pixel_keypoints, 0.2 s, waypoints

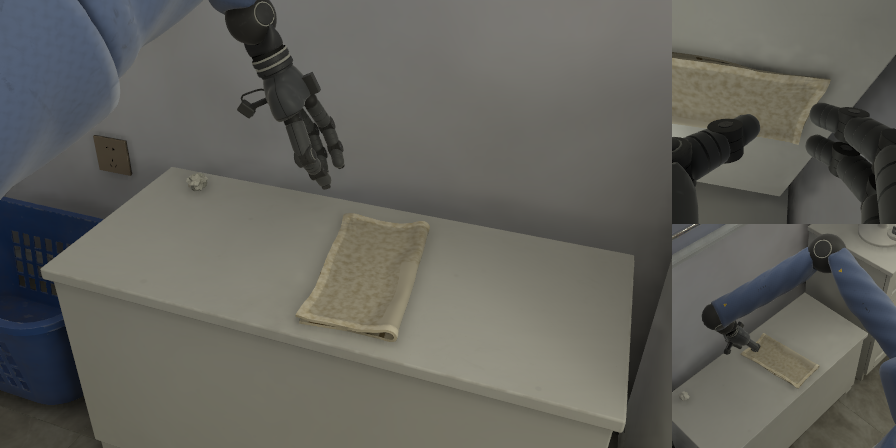R -18 -93 1159, 42 82 39, 14 -49 86, 41, tips 0 -32 177, 15 31 178, -15 31 178. Camera 1120, 0 -85 -53

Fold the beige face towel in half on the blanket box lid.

R451294459481409456488383464t500496500i500504500m500504500
